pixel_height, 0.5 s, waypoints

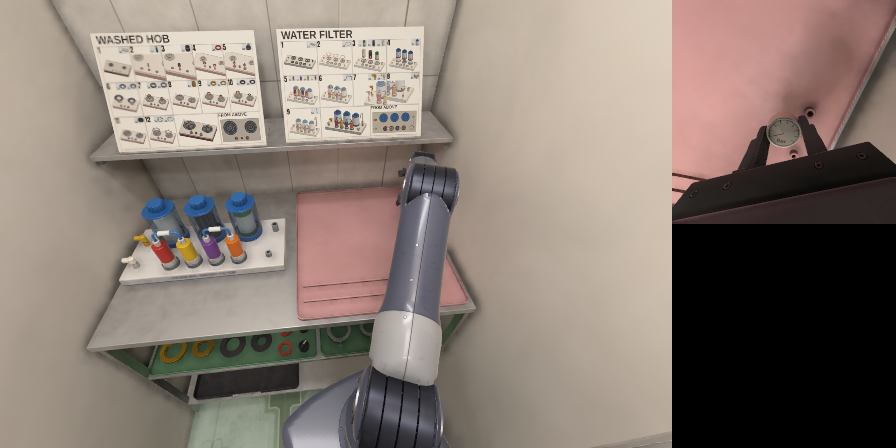R 256 668 712, -1 100 2, 78 0 62, 42. Base. Camera 738, 0 70 71, 100 0 0

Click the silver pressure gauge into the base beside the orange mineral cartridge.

R359223098501500501490 B500500500
